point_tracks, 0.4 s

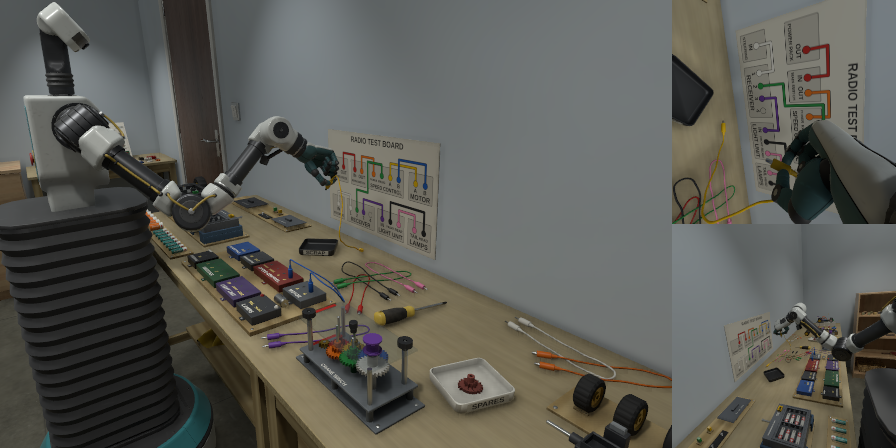R -9 -111 1291, 58 81 -5, 47 -28 84, 0, tips 18 36 105, 19 56 107, 6 46 62, -10 43 56, -22 42 51. Base. Camera 533, -3 -95 -31
0: (307.9, 150.6, 1.298)
1: (330.2, 185.0, 1.283)
2: (333.5, 183.6, 1.300)
3: (0.018, 0.036, 0.105)
4: (0.019, 0.056, 0.107)
5: (0.006, 0.046, 0.062)
6: (-0.010, 0.043, 0.056)
7: (-0.022, 0.042, 0.051)
base: (0.000, 0.000, 0.000)

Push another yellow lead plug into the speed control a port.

0: (295.9, 183.0, 1.290)
1: (312.2, 218.7, 1.251)
2: (318.0, 217.1, 1.263)
3: (0.021, 0.059, 0.090)
4: (0.024, 0.035, 0.091)
